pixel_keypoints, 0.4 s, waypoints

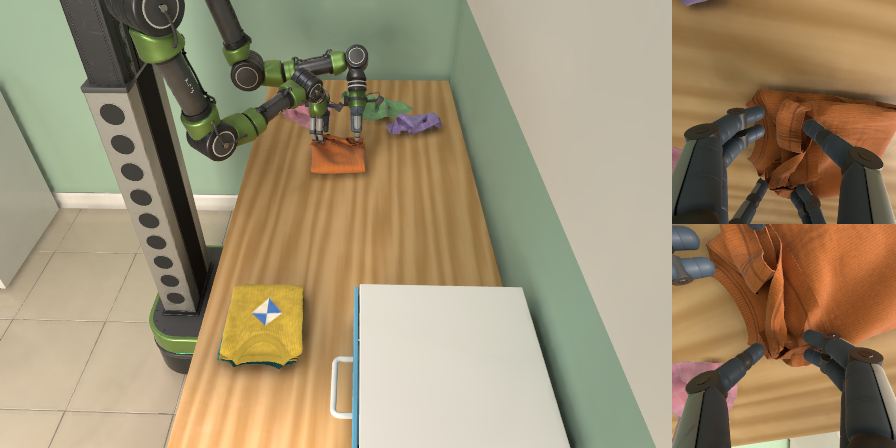R -44 -301 1705, 10 70 70, -31 69 -65, 42, tips 0 -30 146, 12 29 146, -12 29 146. L 69 -305 1709, 2 74 68, 0 68 -74, 42, tips 0 30 145, 12 -29 146, -12 -29 147. Base. Camera 1765, -1 -74 -67

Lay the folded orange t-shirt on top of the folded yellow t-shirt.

R481318496489344505482368509t500499500i500500500m500500500 L520299524520355521519339524t500500500i500499500m500500500 B500500500
